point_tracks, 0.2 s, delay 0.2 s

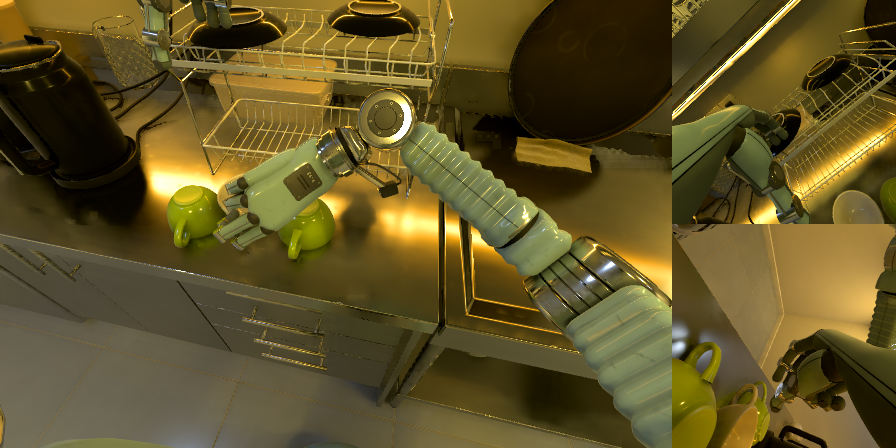R -134 -19 476, -55 -7 83, -65 66 -38, 22, tips 16 69 128, 26 108 127, 6 108 127, -10 63 72, -21 61 63. L -169 -226 363, 0 65 76, -22 74 -63, 108, tips 16 -23 126, 25 -155 127, 6 -155 127, -11 -156 122, -28 -156 103. Camera 457, 0 -65 -76
0: (279.4, 214.3, 0.376)
1: (258.6, 202.3, 0.484)
2: (237.8, 219.8, 0.468)
3: (0.016, 0.069, 0.128)
4: (0.026, 0.108, 0.127)
5: (0.006, 0.108, 0.127)
6: (-0.010, 0.063, 0.072)
7: (-0.021, 0.061, 0.063)
10: (144.3, -120.7, 0.272)
11: (161.0, 52.7, 0.323)
12: (217.0, 14.6, 0.404)
13: (0.016, -0.023, 0.126)
14: (0.025, -0.155, 0.127)
15: (0.006, -0.155, 0.127)
16: (-0.011, -0.156, 0.122)
17: (-0.028, -0.156, 0.103)

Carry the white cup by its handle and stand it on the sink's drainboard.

0: (279.1, 217.8, 0.381)
1: (258.1, 206.0, 0.489)
2: (237.9, 223.2, 0.473)
3: (0.016, 0.070, 0.128)
4: (0.026, 0.107, 0.127)
7: (-0.020, 0.061, 0.064)
10: (143.7, -121.6, 0.272)
11: (160.5, 52.4, 0.322)
12: (216.7, 14.2, 0.403)
